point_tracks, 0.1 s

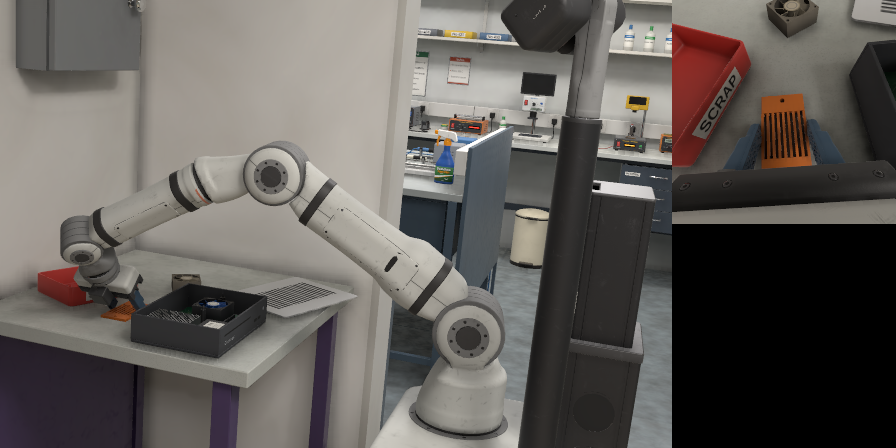R -408 158 1640, 15 58 80, 95 14 -27, 53. Camera 544, 8 -97 -21
0: (102.6, 271.2, 1.544)
1: (108.9, 301.2, 1.650)
2: (141.9, 307.2, 1.630)

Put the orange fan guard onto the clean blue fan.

0: (102.7, 269.1, 1.543)
1: (111.1, 299.5, 1.648)
2: (139.7, 304.8, 1.631)
